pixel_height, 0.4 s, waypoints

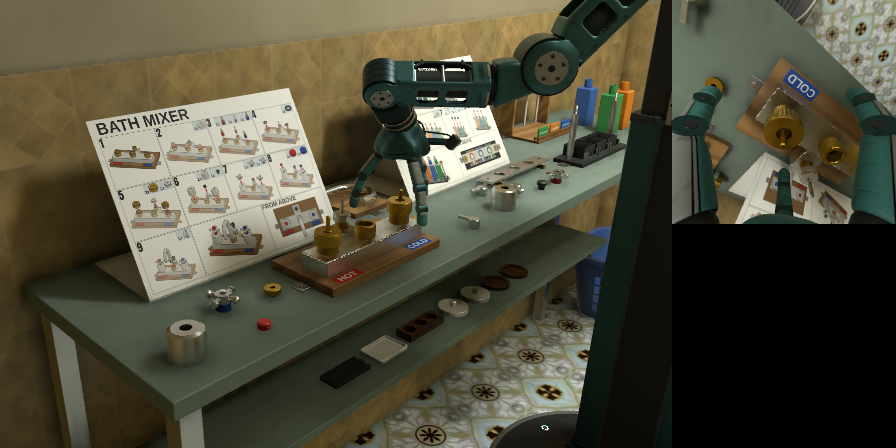R 123 440 1177, 1 100 0, -61 0 -79, 148, tips 0 -86 152, 73 42 152, -73 42 152. Base. Camera 526, 0 38 92, 100 -1 0

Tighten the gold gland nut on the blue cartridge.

R404203095500445502500t500502500i500500500m500500500 B500500500
